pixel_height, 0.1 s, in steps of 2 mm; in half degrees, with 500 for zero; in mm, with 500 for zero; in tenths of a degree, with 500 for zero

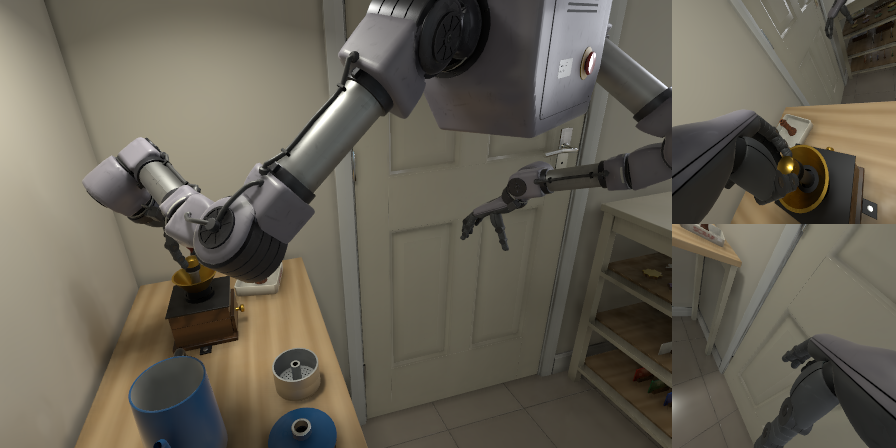R 377 510 969, 0 100 0, -69 0 72, 96, tips 15 -12 123, 26 105 124, 5 106 125, -16 106 122, -40 102 103. L -334 378 719, -1 100 0, -47 -1 -88, 19, tips 16 -29 124, 22 -64 125, 5 -63 125, -12 -43 55, -28 -40 51. Base. Camera 1360, -3 41 91, 100 7 0

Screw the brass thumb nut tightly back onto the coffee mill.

R483239425 L190257491500523499487t500498499i500501500m500501499r500500500l500500500 B500500500
